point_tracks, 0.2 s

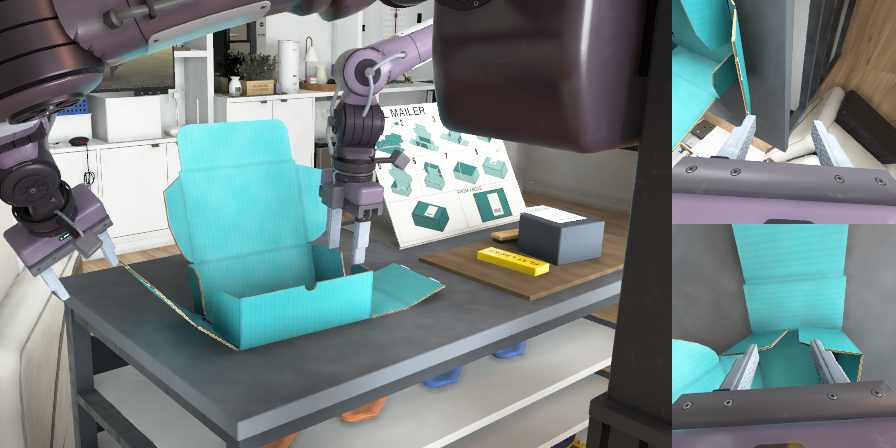R 15 39 1239, -9 93 35, 56 34 -76, 60. L -326 63 996, 7 59 80, -74 57 -36, 65. Base. Camera 462, 2 -96 -27
0: (351.3, 176.4, 1.197)
1: (330.4, 238.4, 1.269)
2: (358.9, 256.2, 1.208)
10: (50.7, 215.8, 0.900)
11: (56.0, 290.8, 0.981)
12: (112.0, 252.4, 1.011)
base: (0.000, 0.000, 0.000)

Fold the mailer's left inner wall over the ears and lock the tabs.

0: (352.0, 179.2, 1.198)
1: (331.5, 241.4, 1.270)
2: (360.1, 259.0, 1.208)
10: (54.4, 234.9, 0.906)
11: (58.3, 308.1, 0.987)
12: (114.3, 269.9, 1.017)
